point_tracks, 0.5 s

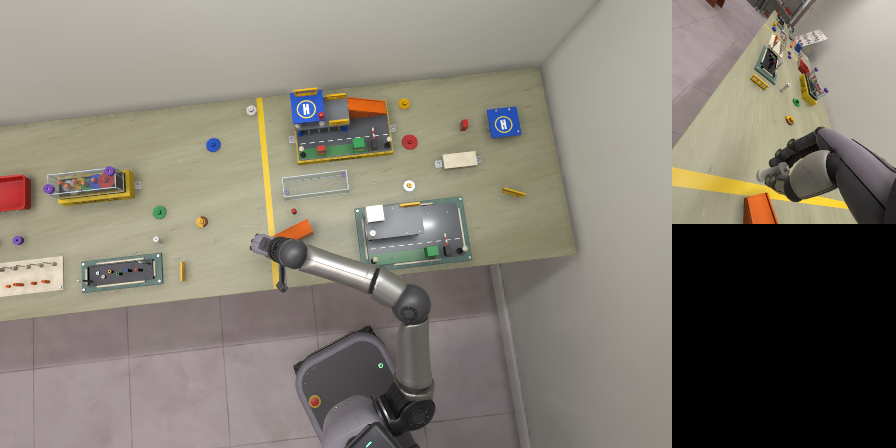R -193 73 1233, 0 15 99, -92 -38 6, 5, tips 13 27 104, 20 45 105, 6 45 106, -8 36 48. Base. Camera 1319, 0 -16 -99
0: (257.5, 245.1, 1.115)
1: (269.0, 251.3, 1.233)
2: (260.7, 247.8, 1.234)
3: (0.013, 0.027, 0.104)
4: (0.020, 0.045, 0.105)
5: (0.006, 0.045, 0.106)
6: (-0.008, 0.036, 0.048)
base: (0.000, 0.000, 0.000)

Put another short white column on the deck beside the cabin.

0: (305.2, 226.0, 1.079)
1: (311.4, 234.3, 1.197)
2: (305.4, 229.9, 1.198)
3: (0.013, 0.035, 0.102)
4: (0.019, 0.042, 0.104)
5: (0.005, 0.041, 0.103)
